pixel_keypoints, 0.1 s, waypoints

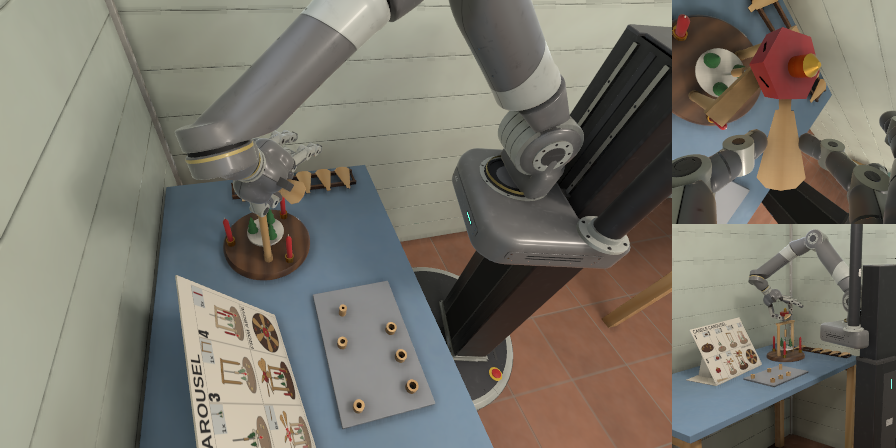R -114 -83 719, 14 7 99, 47 -88 -1, 30, tips 0 -29 175, 30 101 173, 0 25 178, -30 101 173. Base. Camera 774, 6 -65 -76

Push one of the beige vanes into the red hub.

R422417506439448505447425505t500504499i500500500m500493498r500500500 B500500500
